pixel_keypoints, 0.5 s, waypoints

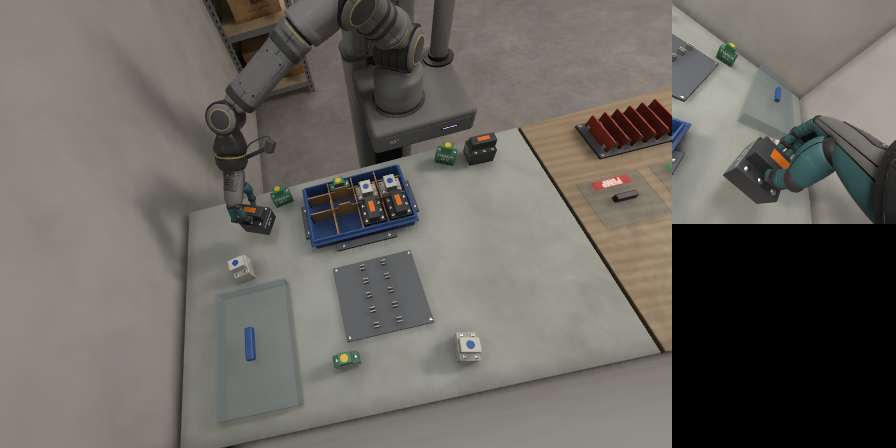R -201 -30 756, 16 46 87, -26 87 -41, 23, tips 13 20 104, 18 55 106, 3 56 105. Base. Camera 773, -17 -46 -87

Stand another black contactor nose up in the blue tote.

R417430488441468484433481497t503520494i499488496m500494498
